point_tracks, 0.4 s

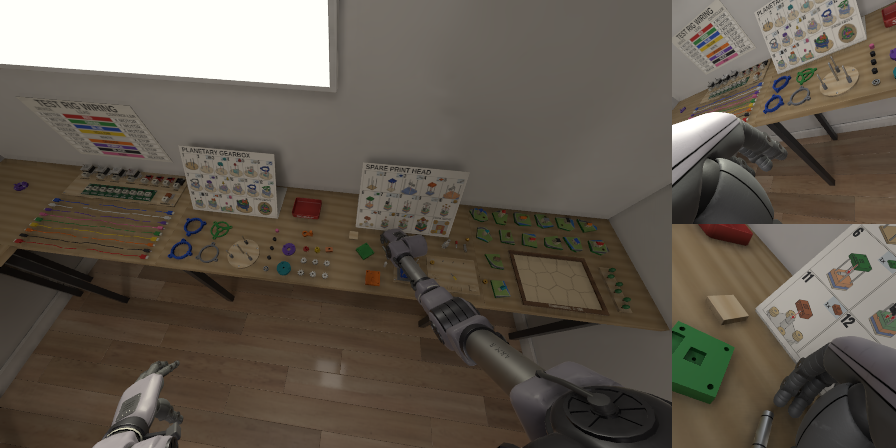R 222 100 1041, 0 53 85, -30 -81 51, 47, tips 15 16 124, 23 78 125, 5 78 126, -14 78 122, -35 79 109. L -380 394 567, 0 53 85, 47 75 -47, 96, tips 15 12 123, 26 -105 124, 5 -106 125, -16 -106 122, -40 -102 103. Base. Head -28 58. Camera 961, 0 -53 -85
0: (391.9, 232.4, 0.939)
1: (389.6, 252.9, 1.024)
2: (383.3, 239.7, 1.058)
3: (0.015, 0.016, 0.124)
4: (0.023, 0.078, 0.125)
5: (0.005, 0.078, 0.126)
6: (-0.014, 0.078, 0.122)
7: (-0.035, 0.079, 0.109)
10: (137.9, 394.4, 0.465)
11: (177.3, 418.5, 0.540)
12: (169.6, 365.4, 0.594)
13: (0.015, 0.012, 0.123)
14: (0.026, -0.105, 0.124)
15: (0.005, -0.106, 0.125)
16: (-0.016, -0.106, 0.122)
17: (-0.040, -0.102, 0.103)
base: (0.000, 0.000, 0.000)
head: (-0.488, 1.013)

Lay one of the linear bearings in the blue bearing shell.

0: (390.7, 233.8, 0.946)
1: (388.5, 254.1, 1.031)
2: (382.3, 240.9, 1.065)
10: (138.0, 394.1, 0.466)
11: (177.4, 418.2, 0.540)
12: (169.7, 365.2, 0.595)
